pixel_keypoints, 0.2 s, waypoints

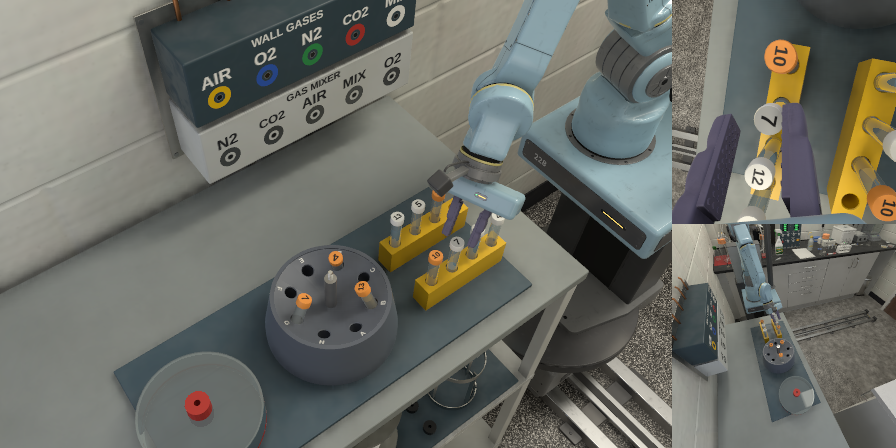R 172 6 1030, -28 87 40, -84 -42 33, 30. Base. Camera 966, -1 -61 -79

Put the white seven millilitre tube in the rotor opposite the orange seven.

R641409514628529513598507513
